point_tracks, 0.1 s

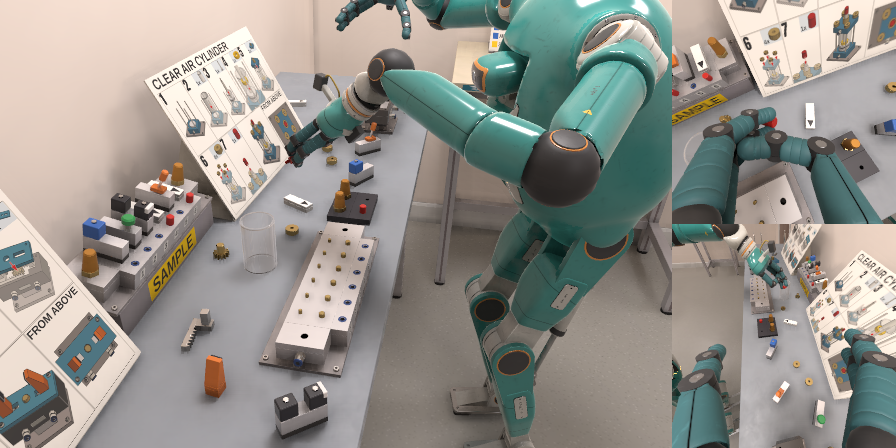R 80 -422 1241, -35 85 -39, -93 -26 27, 126, tips 0 -75 146, 12 74 147, -12 74 147. L -57 -126 1032, -60 44 67, 62 -28 73, 0, tips 0 -27 106, 12 -17 147, -12 -17 147. Base. Camera 1438, 0 -85 -53
0: (389.9, -12.8, 1.288)
1: (405.0, 31.9, 1.222)
2: (340.6, 20.4, 1.261)
3: (0.000, -0.075, 0.146)
4: (0.012, 0.074, 0.147)
5: (-0.012, 0.074, 0.147)
10: (344.1, 114.7, 0.951)
11: (306.7, 151.5, 1.039)
12: (299.3, 153.6, 1.024)
13: (0.000, -0.027, 0.106)
14: (0.012, -0.017, 0.147)
15: (-0.012, -0.017, 0.147)
base: (0.000, 0.000, 0.000)

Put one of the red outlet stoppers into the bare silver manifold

10: (351.1, 119.5, 0.943)
11: (310.9, 153.7, 1.030)
12: (304.5, 157.4, 1.015)
13: (0.000, -0.028, 0.104)
14: (0.012, -0.014, 0.146)
15: (-0.012, -0.014, 0.147)
